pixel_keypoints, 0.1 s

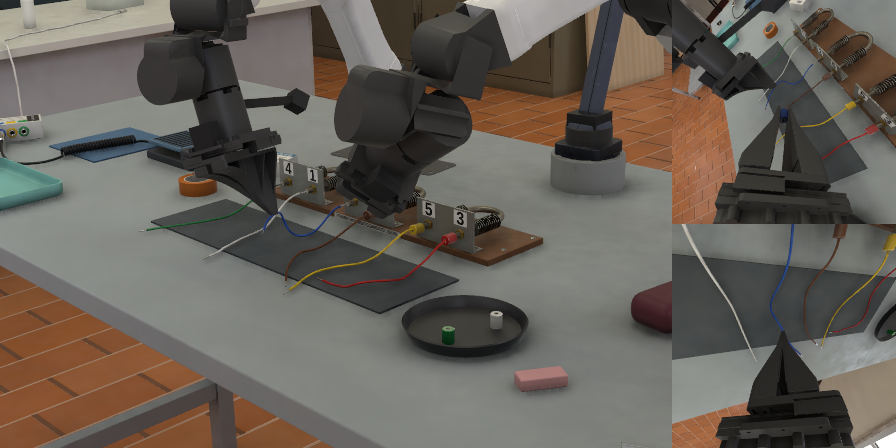R -77 -22 1337, 27 96 7, 81 -18 -56, 0. L 27 -78 1224, -47 29 83, 82 50 29, 11. Camera 1293, -4 -94 -33

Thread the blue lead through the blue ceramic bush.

R407324501434469498447461499 L585330498535400497516383498
